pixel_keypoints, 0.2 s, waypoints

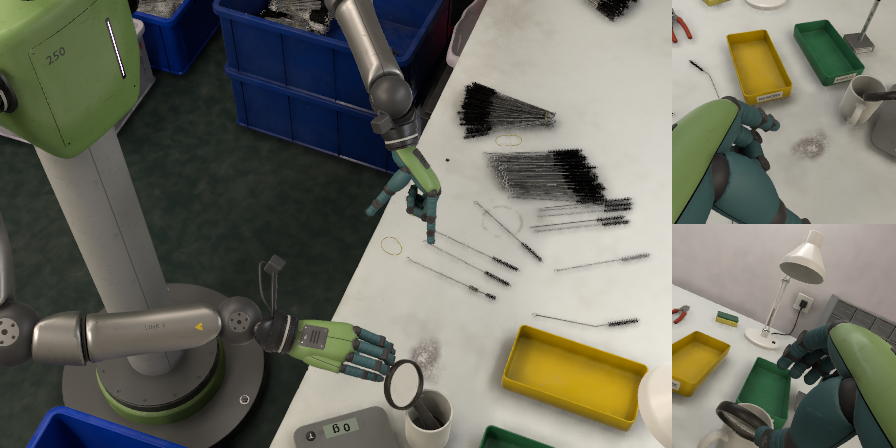R 54 205 1470, 62 41 67, 75 -6 -66, 56, tips 15 11 124, 21 82 126, 4 82 126, -13 83 121, -27 85 109. L 116 0 1625, -35 87 34, -89 -42 16, 72, tips 15 12 123, 16 -105 124, 6 -44 74, -10 -40 66, -21 -39 60. Camera 2227, -4 -60 -80

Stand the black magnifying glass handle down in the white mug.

R481648490509684492549686490t500499500i500500500m500500500r500500500l500500500 L590407500542483500587514500t500500500i500500500m500501499r500500500l500500500
